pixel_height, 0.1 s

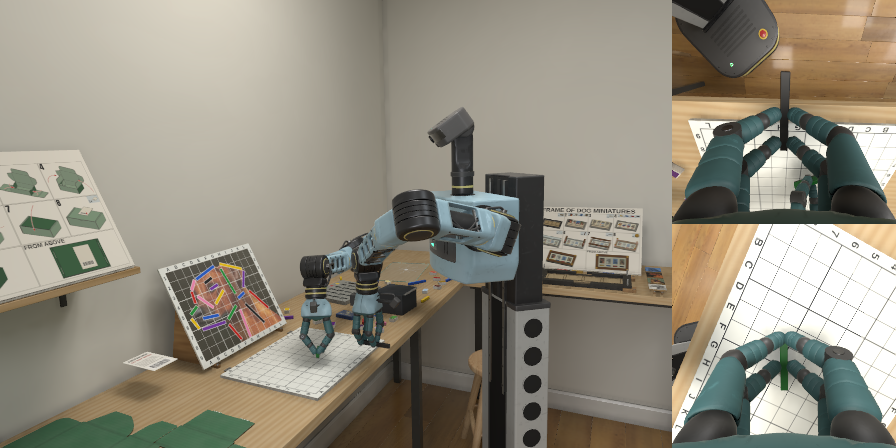R -73 536 1299, 0 96 -29, -100 1 3, 0, tips 19 -5 130, 19 8 131, -19 11 131, -19 -11 131. L 66 516 1297, 0 100 0, -47 0 -89, 5, tips 19 11 131, 19 -10 131, -19 -10 131, -19 10 131. Base. Camera 585, -1 15 99, 100 4 0

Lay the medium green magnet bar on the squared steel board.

R316348047499500500500t500502499i500497499m500495498r500506498 L368339069500500500495t500496498i500509496m500509496r500491496 B500500500
